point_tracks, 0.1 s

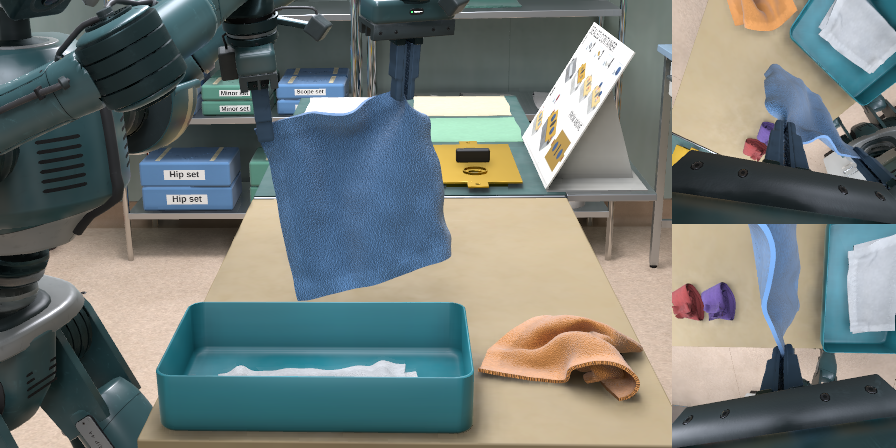R -92 -121 1324, 9 89 46, 11 45 -89, 3. L 85 -172 1312, -4 90 44, -93 13 -35, 4. Base. Camera 576, -3 -95 -32
0: (252.0, 39.4, 1.269)
1: (263.5, 126.2, 1.334)
2: (264.4, 132.6, 1.314)
10: (407.9, -5.1, 1.259)
11: (393.1, 89.1, 1.308)
12: (409.9, 87.5, 1.316)
base: (0.000, 0.000, 0.000)

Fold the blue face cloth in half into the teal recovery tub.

0: (256.7, 27.6, 1.259)
1: (261.4, 118.3, 1.317)
2: (261.8, 123.3, 1.299)
10: (411.5, -2.4, 1.249)
11: (396.2, 91.4, 1.301)
12: (411.4, 90.6, 1.307)
